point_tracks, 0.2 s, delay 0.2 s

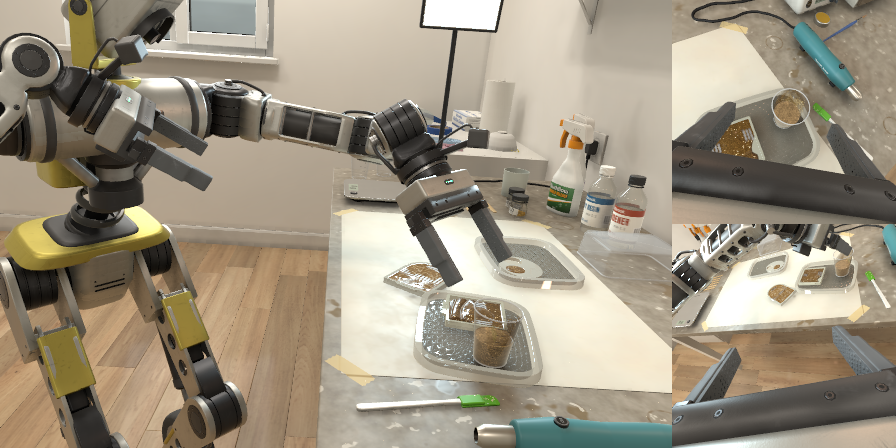R -177 -81 679, 76 44 47, 25 46 -85, 110. L 180 49 670, 45 86 -22, -71 20 -67, 110. Camera 381, 6 -94 -34
0: (107.2, 109.6, 0.623)
1: (195.8, 143.2, 0.735)
2: (199.1, 180.0, 0.624)
10: (430.3, 181.6, 0.697)
11: (447.4, 275.0, 0.626)
12: (502.1, 249.9, 0.714)

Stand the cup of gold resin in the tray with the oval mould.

0: (107.0, 109.4, 0.623)
1: (195.7, 143.0, 0.734)
2: (198.9, 179.8, 0.624)
10: (432.0, 188.1, 0.697)
11: (450.1, 281.8, 0.626)
12: (503.0, 256.7, 0.712)
